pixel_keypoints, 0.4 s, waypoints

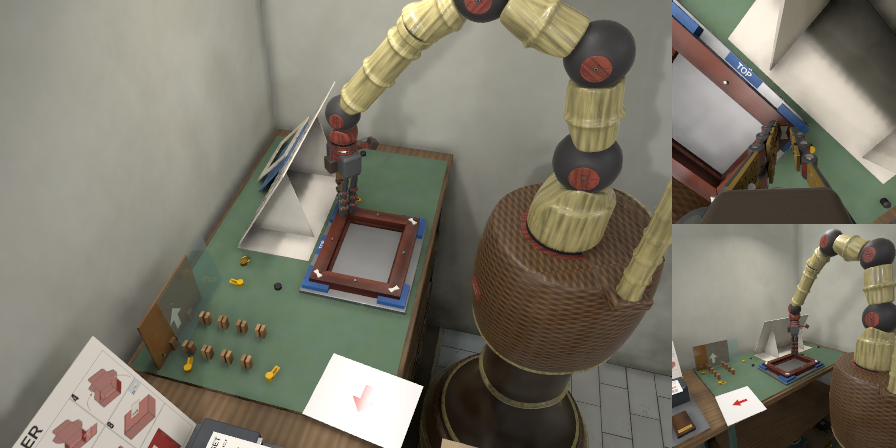R 23 -53 1456, 2 72 69, -49 -59 64, 19. Base. Camera 1035, -3 -72 -69

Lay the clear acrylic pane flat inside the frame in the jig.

R506407487510467489504457486 B500500500
